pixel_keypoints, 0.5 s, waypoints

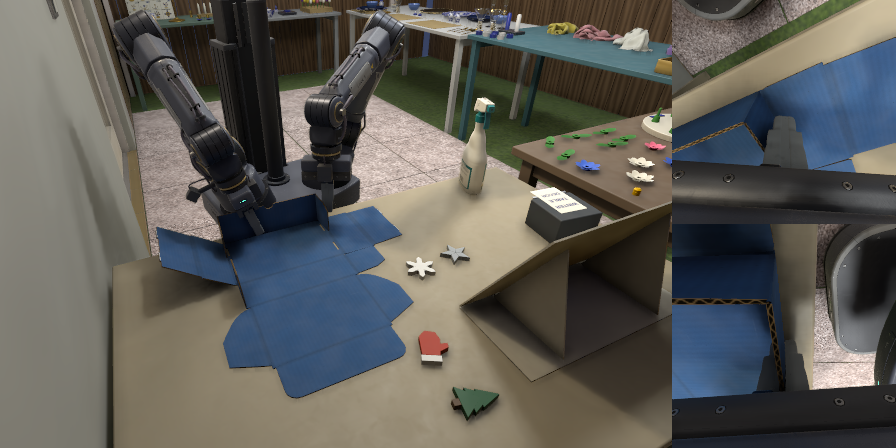R -184 11 965, 31 77 55, -41 -42 81, 3. L -18 -42 979, 3 90 44, 99 2 -11, 0. Base. Camera 1186, -2 -83 -55

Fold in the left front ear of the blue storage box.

R399443500422507504420503498 L466403487474474496462476490 B500500500
